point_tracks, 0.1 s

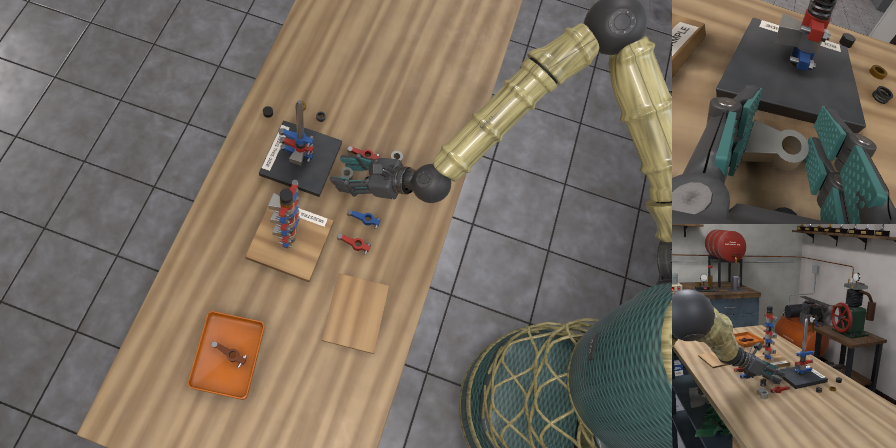R 23 -122 1480, -82 -14 56, 39 -85 35, 50. Camera 1364, 4 -37 -93
0: (387.2, 177.6, 1.413)
1: (339.0, 184.7, 1.468)
2: (349.9, 161.0, 1.492)

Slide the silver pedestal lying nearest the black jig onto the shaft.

0: (387.3, 174.5, 1.400)
1: (339.2, 180.1, 1.456)
2: (348.8, 159.6, 1.478)
